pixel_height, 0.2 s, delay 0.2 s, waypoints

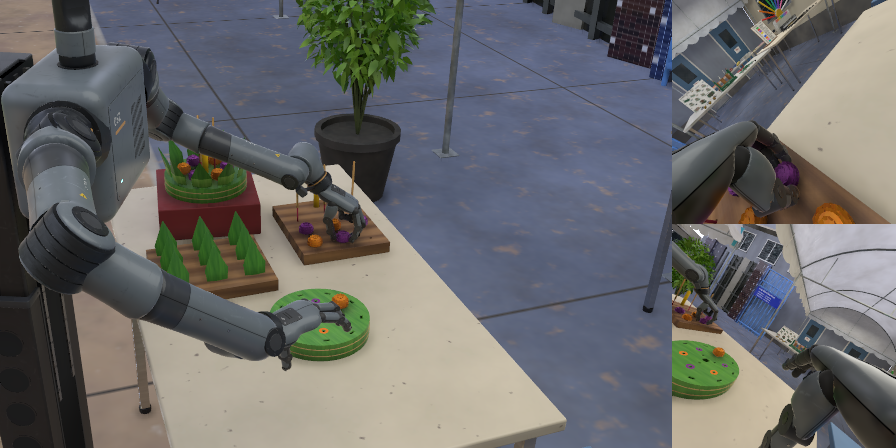R -20 866 1194, 31 87 39, 69 -49 54, 96, tips 17 -13 122, 29 106 123, 6 107 125, -18 107 121. L 47 989 1811, 1 100 0, -100 1 3, 28, tips 17 -25 123, 26 -69 124, 6 -69 124, -13 -40 62. Base. Camera 1038, 1 47 88, 100 -3 0

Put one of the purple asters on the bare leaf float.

R309339172t500500500i500500500m500500500r500500500 L342231060500500500486t501491498i500506499m500505498r500499496 B500500500
